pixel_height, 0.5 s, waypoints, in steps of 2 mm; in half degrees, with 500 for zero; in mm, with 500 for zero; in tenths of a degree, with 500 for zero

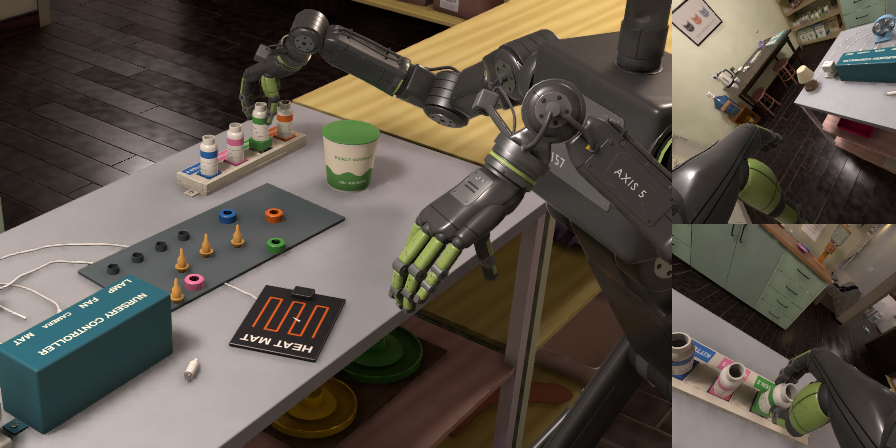R -115 885 2033, -2 100 -2, -74 0 67, 25, tips 15 26 124, 24 65 125, 7 67 125, -10 43 56, -22 42 51. L 147 654 1060, 0 100 0, 90 0 43, 96, tips 15 12 123, 21 -106 124, 4 -106 125, -13 -107 122, -28 -104 102. Base. Camera 1840, 2 48 88, 100 -4 0

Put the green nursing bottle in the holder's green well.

R259120471500500500485t502517496i499493498m500492497r500500500l500500500 L445280593500500500500 B500500500
